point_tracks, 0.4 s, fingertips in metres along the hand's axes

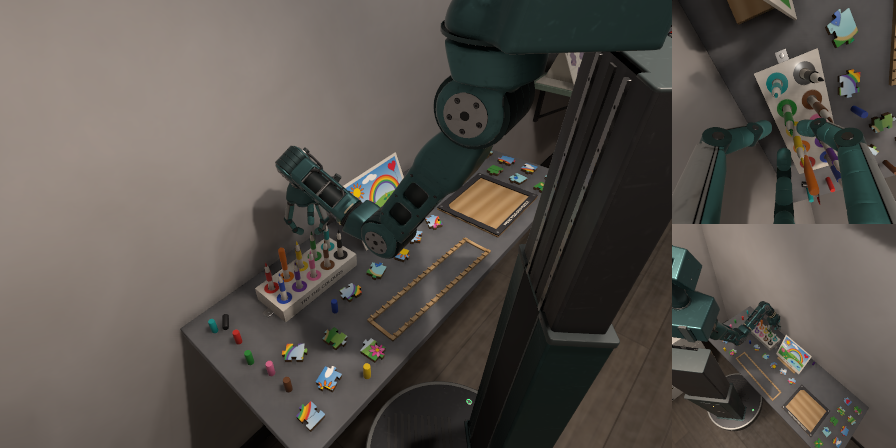R -71 7 1135, 7 79 60, -8 61 -79, 35, tips 0 -26 152, 22 13 152, -22 13 152. Base. Camera 873, -7 -77 -64
0: (303.2, 187.9, 1.063)
1: (309.8, 219.4, 1.157)
2: (307.1, 231.9, 1.114)
3 thumb: (0.000, -0.026, 0.152)
4 index: (0.022, 0.013, 0.152)
5 middle: (-0.022, 0.013, 0.152)
base: (0.000, 0.000, 0.000)

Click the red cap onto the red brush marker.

0: (301.8, 185.8, 1.053)
1: (308.2, 218.1, 1.145)
2: (306.3, 229.6, 1.106)
3 thumb: (0.000, -0.022, 0.152)
4 index: (0.019, 0.011, 0.152)
5 middle: (-0.019, 0.011, 0.152)
